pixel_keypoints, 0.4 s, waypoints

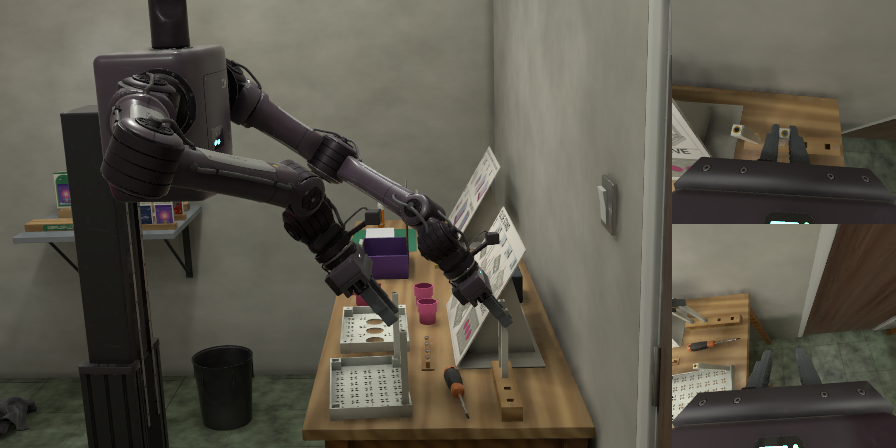R 88 147 1511, 64 76 12, -9 24 -97, 34. L 339 190 1836, 66 74 13, -8 24 -97, 13. Base. Camera 787, -5 -97 -23

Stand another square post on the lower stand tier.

R506550500 L626545495664613497664609491 B500500500
